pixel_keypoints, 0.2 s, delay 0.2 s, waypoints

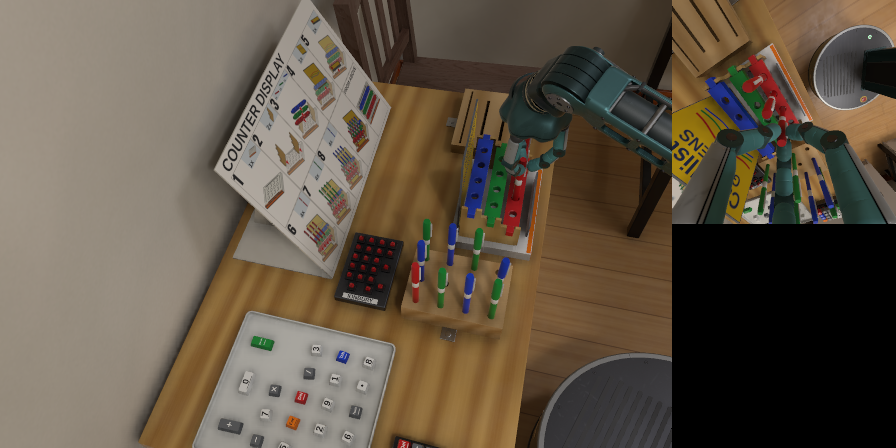R 298 -97 974, 11 57 82, 24 78 -57, 8, tips 0 -13 152, 10 6 152, -11 6 152. Base. Camera 936, -11 -56 -82

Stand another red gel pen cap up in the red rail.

R697334511681402512689425509t500499500i502501500m499501500 B500500500
